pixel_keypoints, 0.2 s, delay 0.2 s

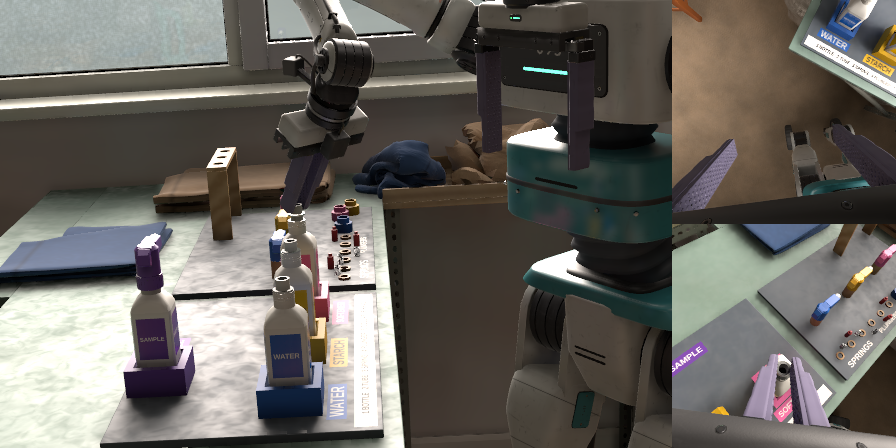R -61 -35 1667, -29 71 64, 77 -22 59, 17. L 226 -85 1266, 6 96 27, -57 -19 80, 128. Base. Camera 610, -6 -96 -27

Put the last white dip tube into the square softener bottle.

R481384502450477503468470501 L694231500 B500500500
